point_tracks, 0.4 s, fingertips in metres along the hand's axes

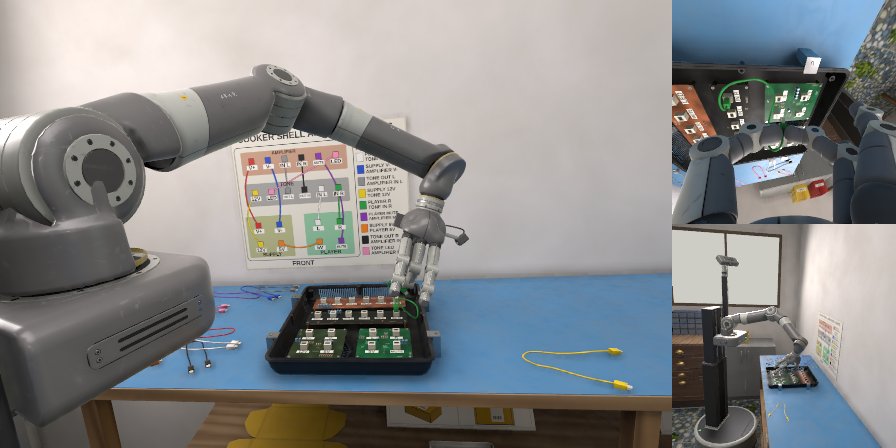R 154 138 822, -30 95 -2, -7 -4 -100, 1, tips 0 -14 158, 30 94 176, 0 10 160, -30 94 176. Base. Camera 437, -8 -98 -19
0: (419.8, 233.6, 0.825)
1: (403.5, 284.6, 0.833)
2: (404.6, 285.8, 0.812)
3 thumb: (0.000, -0.014, 0.158)
4 index: (0.030, 0.094, 0.176)
5 middle: (0.000, 0.010, 0.160)
6 ring: (-0.030, 0.094, 0.176)
base: (0.000, 0.000, 0.000)

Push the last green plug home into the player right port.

0: (411.5, 262.2, 0.831)
1: (385.9, 308.8, 0.836)
2: (387.0, 310.5, 0.816)
3 thumb: (0.000, -0.004, 0.151)
5 middle: (0.000, -0.006, 0.150)
6 ring: (-0.030, 0.095, 0.177)
